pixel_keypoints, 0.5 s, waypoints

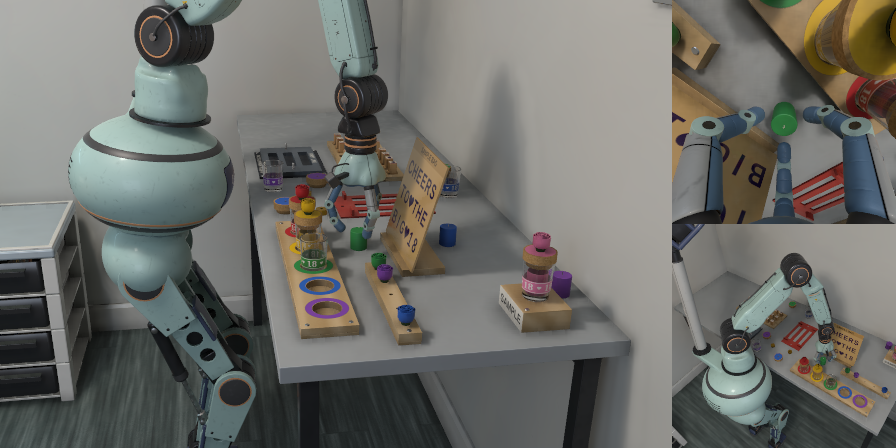R 44 3 1479, -1 93 36, -41 -33 85, 51, tips 0 -33 146, 29 17 147, -29 17 147. Base. Camera 594, 1 -93 -37

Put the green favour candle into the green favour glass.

R523418502528514507516500497t500508500i493495500m507496500 B500500500
